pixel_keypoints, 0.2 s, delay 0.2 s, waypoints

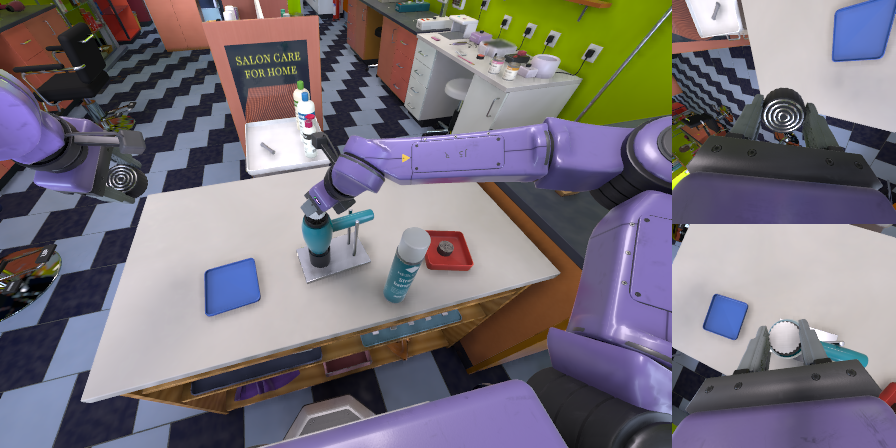R -47 -46 569, -43 21 88, 68 -56 47, 41. L -369 -76 440, -14 15 98, -4 99 -16, 56. Base. Head -12 50. Camera 650, 0 -64 -77

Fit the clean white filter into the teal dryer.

R502450526471485525487466518 L228389503287461504294408500 B500500500 E500500
